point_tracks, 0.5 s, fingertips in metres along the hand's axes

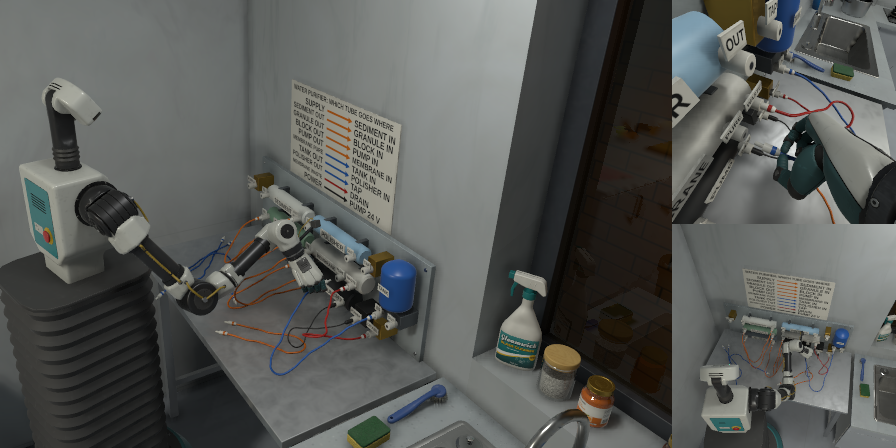R -54 200 1879, 19 64 74, 53 57 -63, 0, tips 18 35 106, 19 51 108, 7 45 62, -10 43 56, -22 42 51. Base. Camera 1970, 5 -90 -44
0: (309.0, 264.5, 1.791)
1: (316.1, 285.3, 1.886)
2: (319.4, 289.4, 1.873)
3 thumb: (0.018, 0.035, 0.106)
4 index: (0.019, 0.051, 0.108)
5 middle: (0.007, 0.045, 0.062)
6 ring: (-0.010, 0.043, 0.056)
7 little: (-0.022, 0.042, 0.051)
base: (0.000, 0.000, 0.000)

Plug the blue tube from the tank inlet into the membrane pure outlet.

0: (313.9, 266.1, 1.788)
1: (320.7, 286.8, 1.883)
2: (324.1, 290.9, 1.871)
3 thumb: (0.018, 0.041, 0.103)
4 index: (0.021, 0.045, 0.104)
5 middle: (0.007, 0.044, 0.063)
7 little: (-0.021, 0.042, 0.051)
